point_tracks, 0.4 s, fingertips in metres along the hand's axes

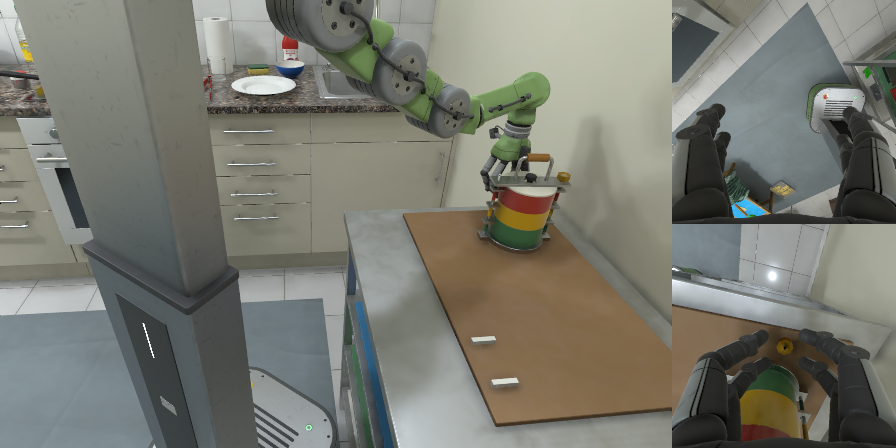R 431 -93 1150, -4 83 55, 94 -16 30, 32, tips 19 -24 146, 18 24 147, -18 24 146, -18 -24 147. L -462 -338 1261, -3 83 56, 83 33 -44, 126, tips 18 74 147, 18 -74 147, -18 -74 147, -18 74 147. Base. Camera 629, 3 -83 -56
0: (511.9, 144.7, 1.083)
1: (491.7, 188.8, 1.142)
2: (508.2, 186.0, 1.158)
3 thumb: (0.019, -0.024, 0.146)
4 index: (0.018, 0.024, 0.147)
5 middle: (-0.018, 0.024, 0.146)
6 ring: (-0.018, -0.024, 0.147)
10: (166.0, 61.6, 1.195)
11: (191.3, 110.3, 1.229)
12: (157.0, 99.7, 1.294)
13 thumb: (0.018, 0.074, 0.147)
14 index: (0.018, -0.074, 0.147)
15 middle: (-0.018, -0.074, 0.147)
16 ring: (-0.018, 0.074, 0.147)
base: (0.000, 0.000, 0.000)

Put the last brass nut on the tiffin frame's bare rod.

0: (511.6, 146.1, 1.085)
1: (491.5, 190.1, 1.144)
2: (508.0, 187.2, 1.160)
3 thumb: (0.018, -0.024, 0.146)
4 index: (0.018, 0.025, 0.146)
